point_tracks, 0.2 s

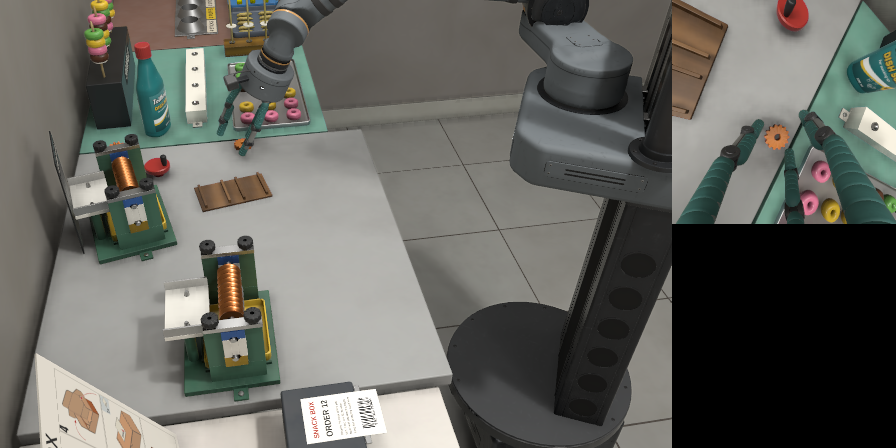R -214 -190 1482, -43 67 61, -90 -39 -20, 64. Base. Camera 821, 0 -77 -64
0: (257.1, 93.6, 1.409)
1: (255.2, 144.3, 1.491)
2: (219.8, 128.4, 1.474)
base: (0.000, 0.000, 0.000)

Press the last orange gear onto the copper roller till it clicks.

0: (256.9, 94.4, 1.410)
1: (254.9, 145.1, 1.492)
2: (219.6, 129.2, 1.474)
